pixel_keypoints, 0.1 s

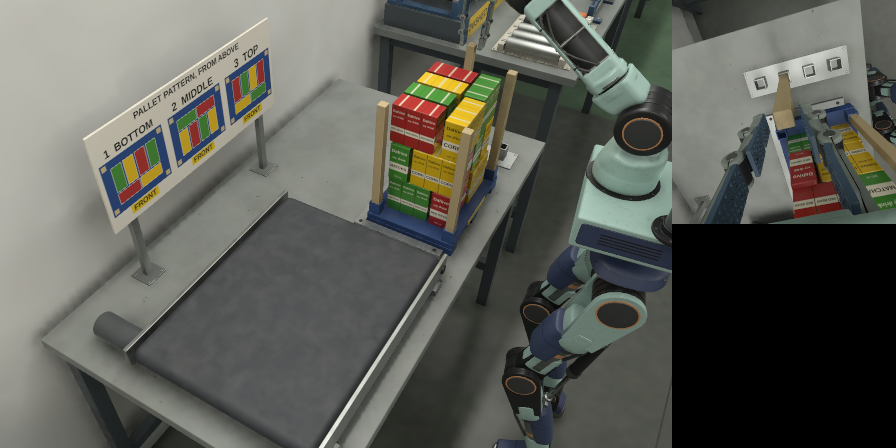R 367 -496 1670, 0 72 69, 86 35 -36, 38. Base. Camera 1065, 0 -73 -69

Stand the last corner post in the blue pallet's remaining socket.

R641169508624228508644236508 B500500500
